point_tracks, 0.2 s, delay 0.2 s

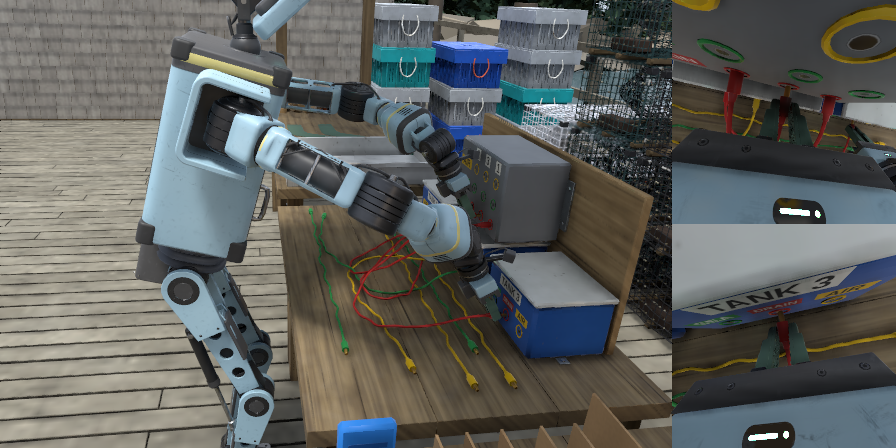R 371 208 1315, 45 80 39, 14 37 -92, 14. L 357 -30 1499, 47 82 32, 16 28 -95, 14. Base. Camera 738, 3 -92 -38
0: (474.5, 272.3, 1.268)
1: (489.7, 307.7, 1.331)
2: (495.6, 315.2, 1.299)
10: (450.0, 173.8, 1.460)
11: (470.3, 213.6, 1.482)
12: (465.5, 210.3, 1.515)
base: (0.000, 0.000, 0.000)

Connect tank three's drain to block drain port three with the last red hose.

0: (480.2, 272.1, 1.271)
1: (496.3, 309.0, 1.327)
2: (499.8, 313.3, 1.308)
10: (454.8, 173.7, 1.463)
11: (474.0, 212.7, 1.492)
12: (471.1, 210.8, 1.511)
